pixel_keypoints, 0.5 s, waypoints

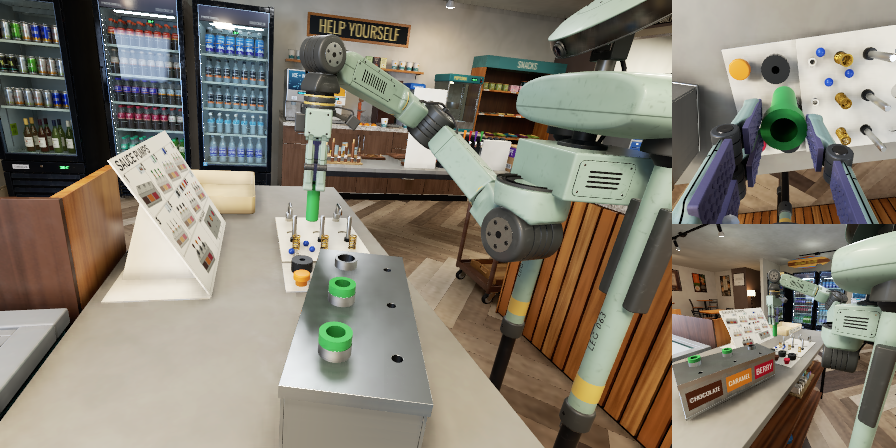R -47 -96 796, -9 94 34, -6 -35 94, 35. Base. Camera 397, 8 -94 -34

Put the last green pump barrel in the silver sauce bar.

R512338237507451268504446234 B500500500
